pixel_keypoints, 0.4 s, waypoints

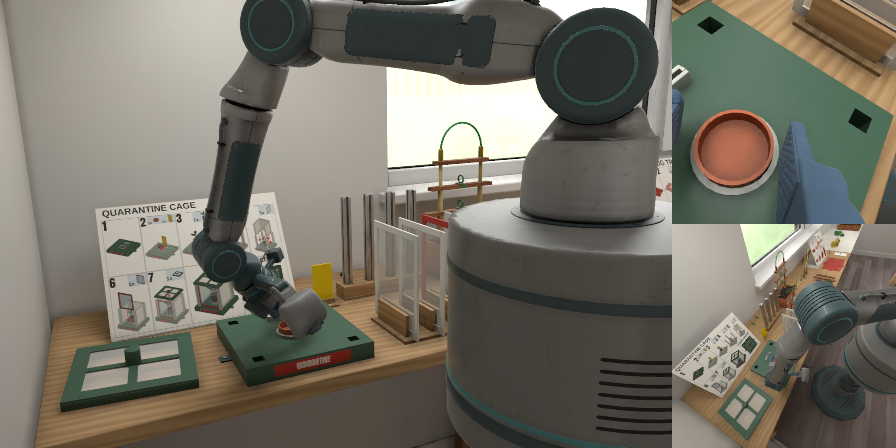R -63 189 1073, 53 56 64, 70 14 -70, 68. Base. Camera 477, -3 -98 -21

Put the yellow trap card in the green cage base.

R432558513456604505478623504 B500499500
